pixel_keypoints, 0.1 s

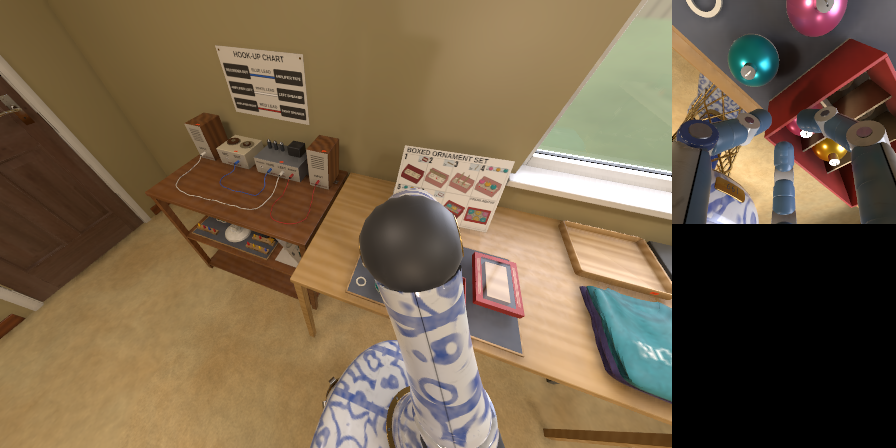R 208 176 703, 5 70 71, 100 -2 -5, 25, tips 0 -21 147, 18 10 147, -18 10 146. Base. Camera 760, 0 -66 -75

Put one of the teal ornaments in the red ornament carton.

R558540519544576515562577511t500498500i501500500m499501500 B500500500
